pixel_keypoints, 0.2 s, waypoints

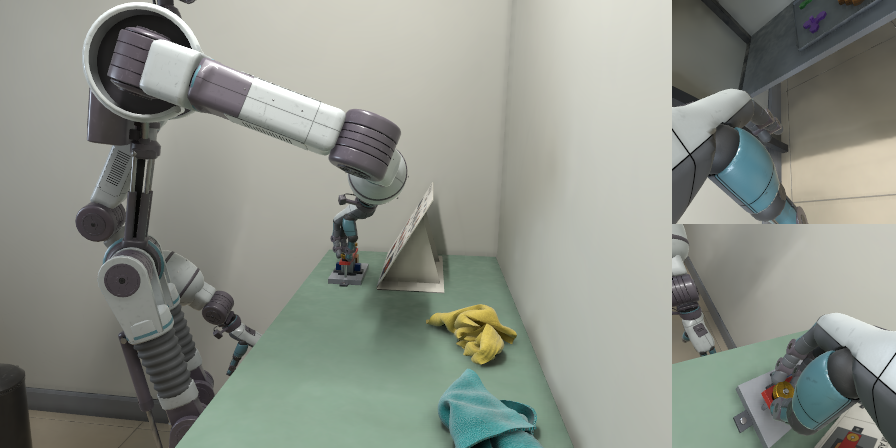R 30 86 1667, -2 98 21, -44 -20 87, 16, tips 22 40 152, 35 76 154, 8 78 154. L -275 482 1859, -9 94 33, -98 -3 -20, 119, tips 22 14 152, 30 -130 154, 6 -130 154. Camera 1281, 0 -98 -20

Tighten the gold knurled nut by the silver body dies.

R510483501510543504508541497t506542480i495479492m500478490 L418669500395717500437716500t500500500
